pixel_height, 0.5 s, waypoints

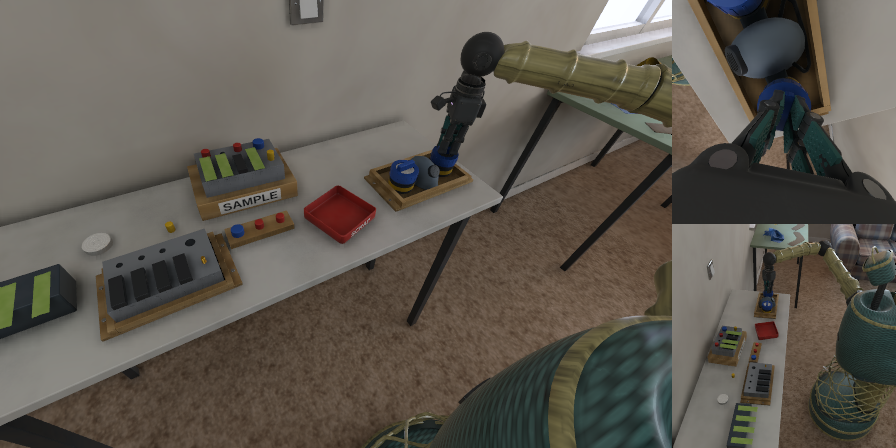R 329 474 747, -1 100 1, 8 -1 100, 11. Base. Camera 568, 4 73 68, 100 -5 0

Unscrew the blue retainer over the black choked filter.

R448144094501403500540
